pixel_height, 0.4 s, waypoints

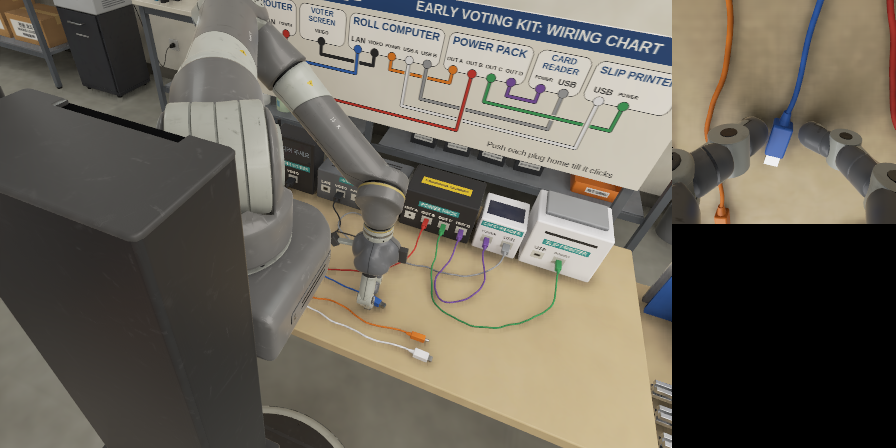R 128 751 622, 5 100 -4, 35 2 94, 22, tips 0 -24 175, 30 124 157, 0 21 177, -30 125 157. Base. Camera 775, 4 66 75, 100 -6 0

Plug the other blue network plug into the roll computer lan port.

R370293020500500500495t500503500i500500500m500497501r500500500 B500500500
